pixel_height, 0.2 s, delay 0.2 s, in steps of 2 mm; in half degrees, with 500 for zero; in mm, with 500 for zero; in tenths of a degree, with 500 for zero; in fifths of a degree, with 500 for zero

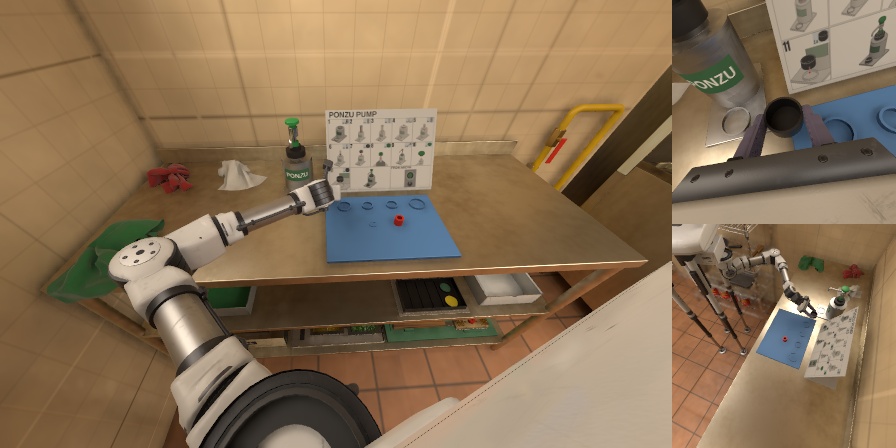R -42 472 646, 0 57 82, 100 0 0, 50. Base. Head -24 44. Camera 1419, 0 70 72, 100 0 0

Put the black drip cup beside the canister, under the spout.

R299187472500485500496 B500500500 E500500
